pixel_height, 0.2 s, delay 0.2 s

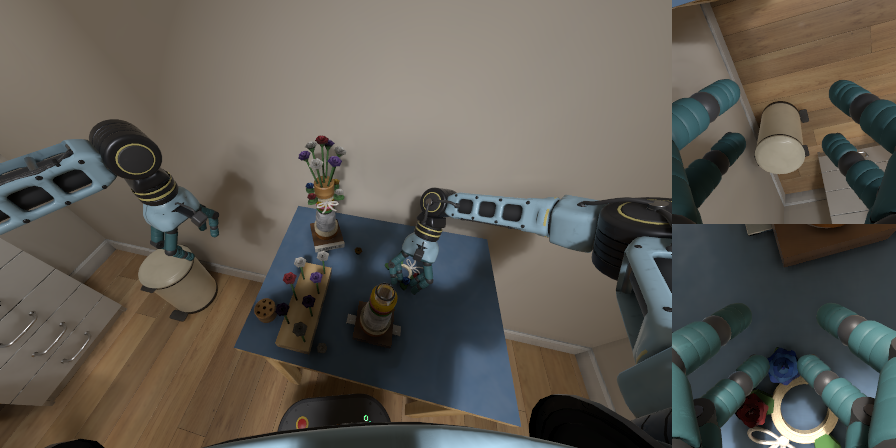R 183 594 289, -25 85 -47, -88 0 47, 36, tips 19 -26 131, 19 26 131, -19 16 133, -19 -18 133. L -296 426 302, 0 100 0, -48 0 -88, 50, tips 19 33 130, 19 -33 131, -19 -33 131, -19 33 131. Base. Camera 648, 0 78 63, 100 0 0

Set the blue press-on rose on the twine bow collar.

R405281049500500500499t500500500m500491497r500509498 L195239222500500500501t500501500i500500500m500500500r500500500 B500500500
